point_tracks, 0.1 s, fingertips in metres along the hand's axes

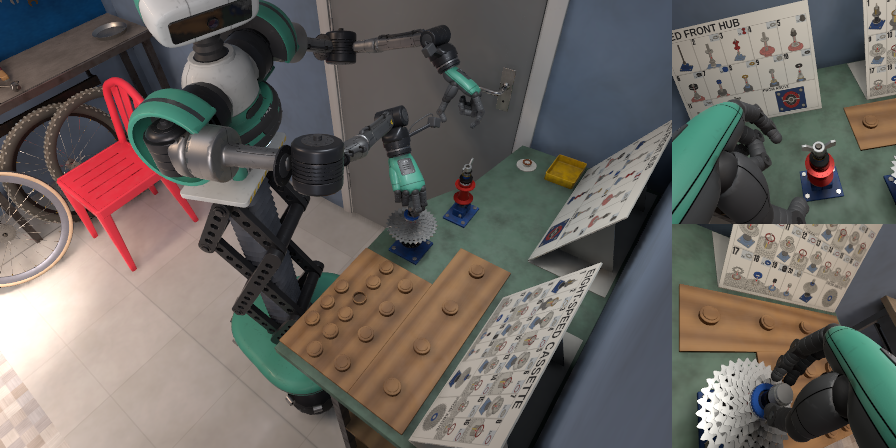R 195 -47 1130, 12 69 72, 25 68 -69, 23, tips 15 27 125, 23 63 124, 6 67 125, -10 43 56, -22 42 51. L 318 -263 1170, -10 90 43, -88 -28 38, 40, tips 15 -9 117, 15 -85 118, 6 -43 75, -9 -40 66, -21 -39 60. Base. Camera 995, -10 -66 -74
0: (412.8, 167.2, 1.044)
1: (409.4, 198.8, 1.145)
2: (415.8, 210.0, 1.115)
3 thumb: (0.015, 0.027, 0.125)
4 index: (0.023, 0.063, 0.124)
5 middle: (0.006, 0.067, 0.125)
6 ring: (-0.010, 0.043, 0.056)
7 little: (-0.022, 0.042, 0.051)
10: (467.5, 73.9, 1.119)
11: (445.9, 119.7, 1.181)
12: (468.8, 124.2, 1.158)
13 thumb: (0.015, -0.009, 0.117)
14 index: (0.015, -0.085, 0.118)
15 middle: (0.006, -0.043, 0.075)
16 ring: (-0.009, -0.040, 0.066)
17 little: (-0.021, -0.039, 0.060)
base: (0.000, 0.000, 0.000)

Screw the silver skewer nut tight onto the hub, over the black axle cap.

0: (411.9, 167.3, 1.043)
1: (404.4, 199.3, 1.145)
2: (419.9, 208.8, 1.115)
3 thumb: (0.014, 0.023, 0.124)
4 index: (0.023, 0.068, 0.124)
5 middle: (0.006, 0.070, 0.125)
6 ring: (-0.010, 0.041, 0.062)
7 little: (-0.021, 0.040, 0.056)
10: (467.4, 73.9, 1.118)
11: (445.8, 119.8, 1.181)
12: (468.7, 124.2, 1.158)
13 thumb: (0.016, -0.009, 0.117)
14 index: (0.015, -0.084, 0.118)
16 ring: (-0.009, -0.040, 0.065)
